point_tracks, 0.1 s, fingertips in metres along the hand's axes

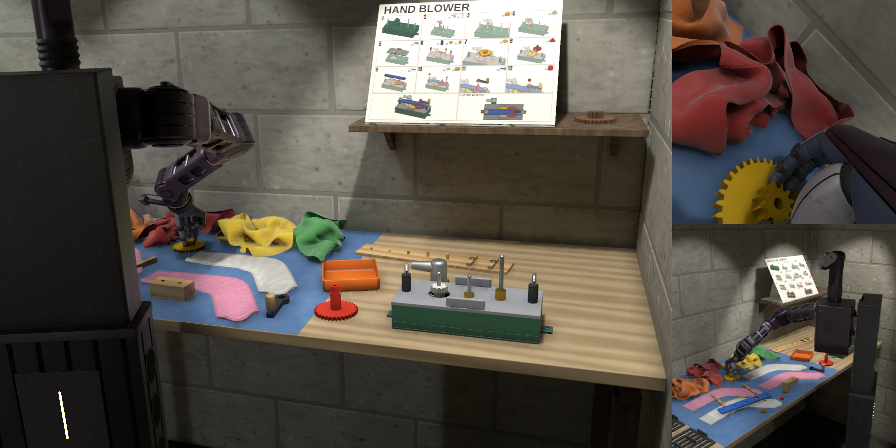R -389 41 1818, 3 96 29, 22 -29 93, 28, tips 13 16 104, 20 55 106, 5 59 105, -8 34 56, -18 33 50. Base. Camera 579, -4 -96 -29
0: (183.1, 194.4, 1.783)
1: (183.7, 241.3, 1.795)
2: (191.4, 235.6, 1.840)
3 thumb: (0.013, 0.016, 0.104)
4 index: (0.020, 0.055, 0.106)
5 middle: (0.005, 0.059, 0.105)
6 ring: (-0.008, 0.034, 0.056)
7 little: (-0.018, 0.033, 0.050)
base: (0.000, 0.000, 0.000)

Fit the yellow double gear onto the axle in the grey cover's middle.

0: (183.1, 194.4, 1.783)
1: (185.2, 240.2, 1.804)
2: (190.0, 236.7, 1.832)
3 thumb: (0.014, 0.037, 0.099)
4 index: (0.019, 0.046, 0.103)
5 middle: (0.005, 0.049, 0.102)
6 ring: (-0.008, 0.034, 0.053)
7 little: (-0.018, 0.033, 0.048)
